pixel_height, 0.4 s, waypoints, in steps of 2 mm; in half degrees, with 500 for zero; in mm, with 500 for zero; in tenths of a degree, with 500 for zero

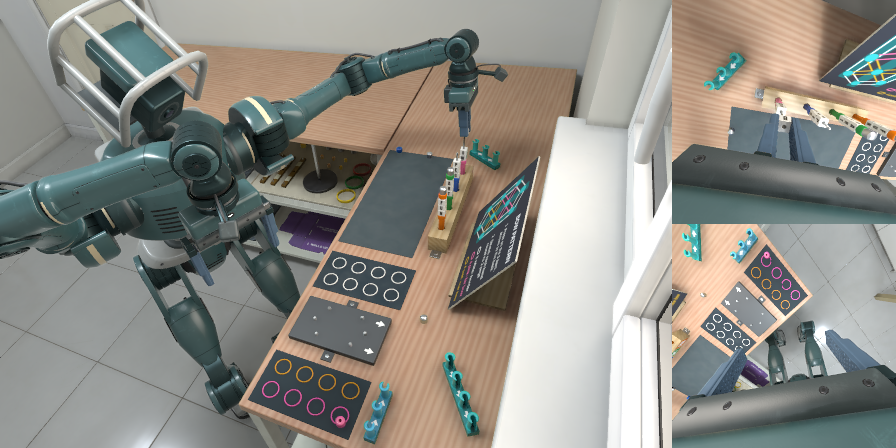R -225 538 503, 0 100 0, -81 0 -59, 110. L 237 694 1019, 6 99 -15, -40 -11 -91, 16. Base. Camera 1638, -9 69 72, 99 13 0

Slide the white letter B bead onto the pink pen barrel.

R240256550 L464130469500500500484 B500500500
